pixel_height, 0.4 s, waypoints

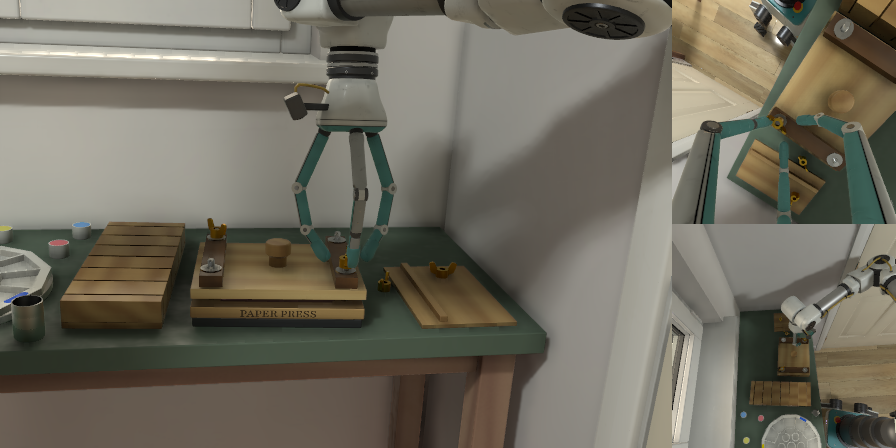R 30 300 837, 3 98 -17, -16 18 97, 42, tips 0 -27 199, 24 14 200, -24 14 199. Base. Camera 380, 2 30 95, 100 -5 0

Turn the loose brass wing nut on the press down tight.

R343253079500500500503t500495501i500500500m500500500 B500500500
